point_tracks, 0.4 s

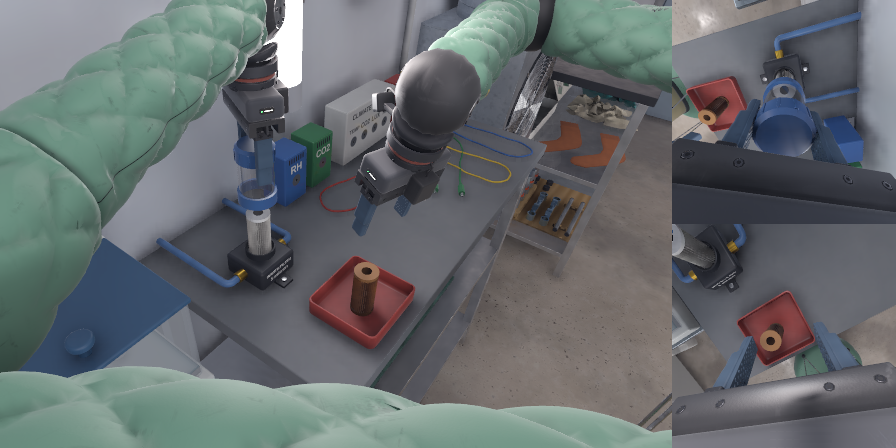R 64 -12 648, -20 61 76, 80 -35 49, 68. L -113 -84 652, -5 77 63, -45 -58 67, 55. Base. Camera 562, 6 -77 -64
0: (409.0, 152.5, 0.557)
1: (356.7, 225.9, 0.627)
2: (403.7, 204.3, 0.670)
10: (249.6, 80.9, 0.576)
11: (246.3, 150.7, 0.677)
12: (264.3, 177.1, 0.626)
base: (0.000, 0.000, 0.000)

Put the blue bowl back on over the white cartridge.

0: (408.8, 152.5, 0.557)
1: (356.6, 226.0, 0.627)
2: (403.6, 204.4, 0.670)
10: (250.1, 95.7, 0.588)
11: (247.9, 163.8, 0.685)
12: (263.0, 186.9, 0.642)
